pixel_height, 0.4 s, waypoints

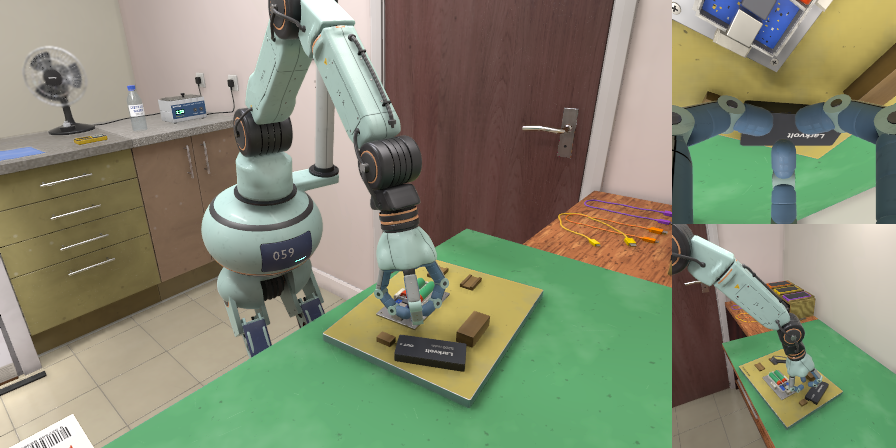R 109 433 610, 15 96 -24, 82 -26 -52, 19, tips 0 -17 132, 16 8 133, -15 9 133. Camera 487, -2 40 92, 100 5 0

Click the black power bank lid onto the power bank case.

R424330053520583489528t500487501i511507501m489506501
